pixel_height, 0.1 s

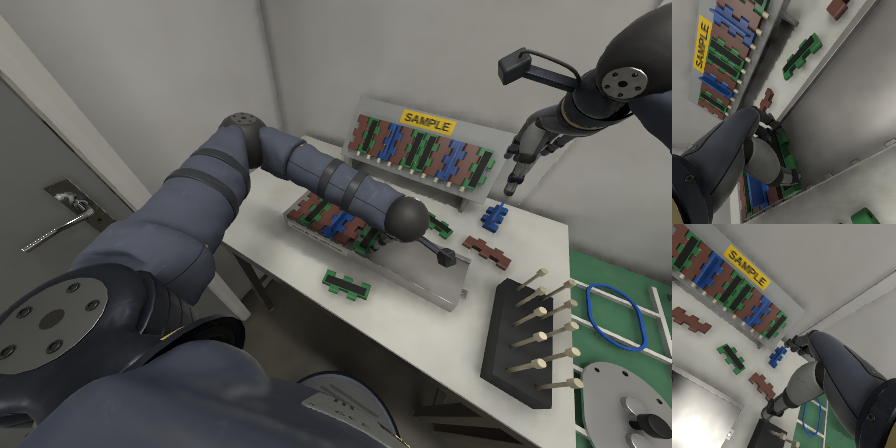R 319 250 340, 0 100 0, 48 0 88, 96, tips 15 -12 123, 21 106 124, 4 106 125, -13 107 122, -28 104 102. L 111 464 346, -34 93 14, -53 -7 -85, 42, tips 15 -7 125, 15 -82 125, 6 -45 63, -10 -42 56, -22 -42 51. Base. Head 29 50. Camera 523, 0 76 65, 100 0 0

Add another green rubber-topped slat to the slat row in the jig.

R511169273 L378237056501500500485t501483499i502518498m500500500r500500500l501500500 B500500500
